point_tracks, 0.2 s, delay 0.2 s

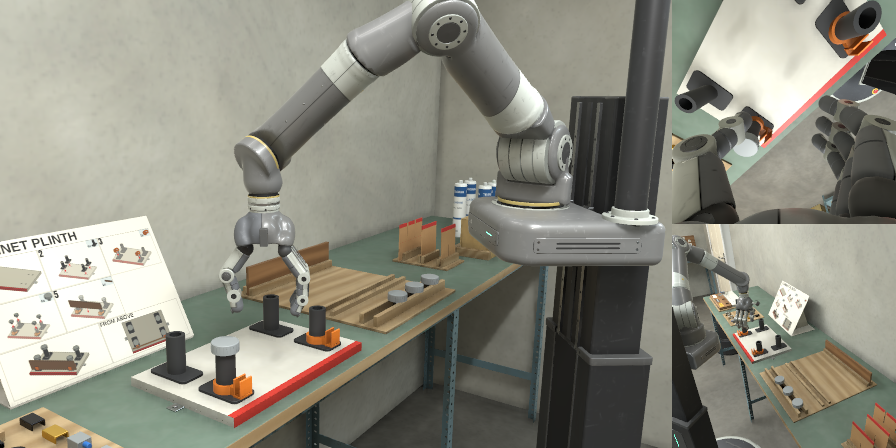R -132 146 1182, 1 98 19, 100 -2 8, 88, tips 0 -56 176, 30 54 178, 0 55 178, -30 54 178. Base. Camera 535, 1 -98 -20
0: (263.9, 238.1, 1.159)
1: (236.9, 300.6, 1.178)
2: (294.1, 298.8, 1.187)
3: (0.000, -0.056, 0.176)
4: (0.030, 0.054, 0.178)
5: (0.000, 0.055, 0.178)
6: (-0.030, 0.054, 0.178)
base: (0.000, 0.000, 0.000)

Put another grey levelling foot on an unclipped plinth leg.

0: (304.7, 227.9, 1.252)
1: (283.5, 290.2, 1.243)
2: (326.0, 280.2, 1.309)
